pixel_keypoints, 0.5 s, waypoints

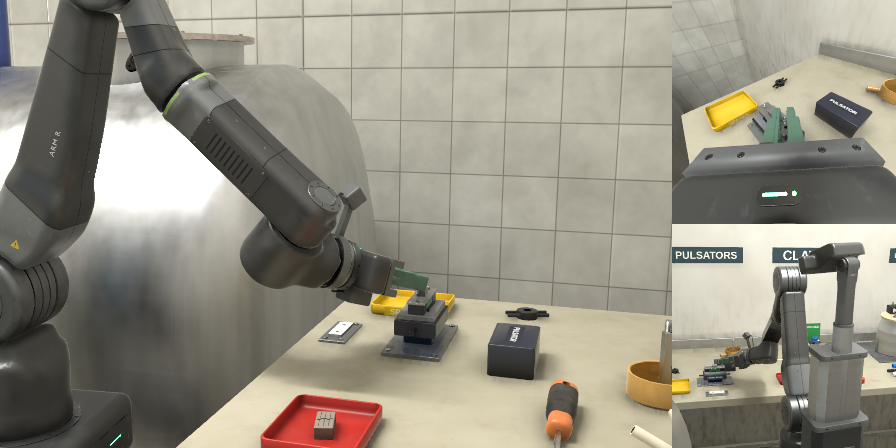R 107 77 1076, 78 21 59, 57 15 -81, 8. Camera 367, 0 -98 -18

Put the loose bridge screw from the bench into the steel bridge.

R509566500572587498581592503
